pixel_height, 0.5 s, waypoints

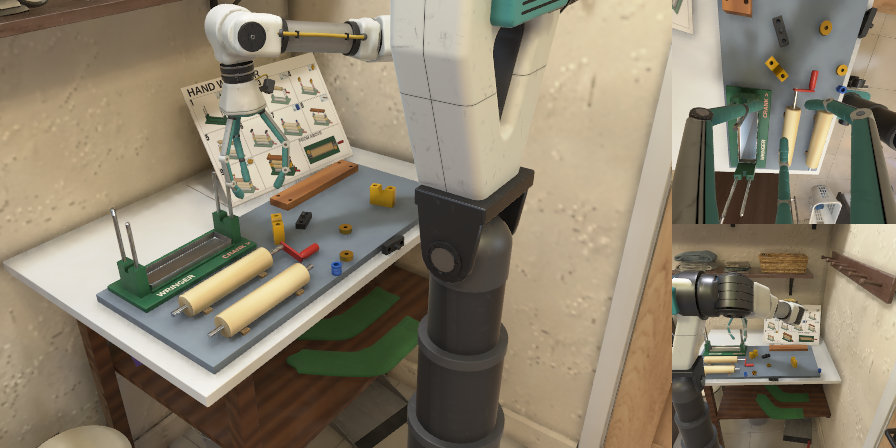R -171 528 1095, 5 100 -4, 47 -6 -88, 72, tips 0 -42 199, 37 21 200, -36 21 199. Base. Camera 706, -1 49 87, 100 3 0

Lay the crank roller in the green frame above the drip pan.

R244194178495482497501t500500500i500500500m500500500 B500500500
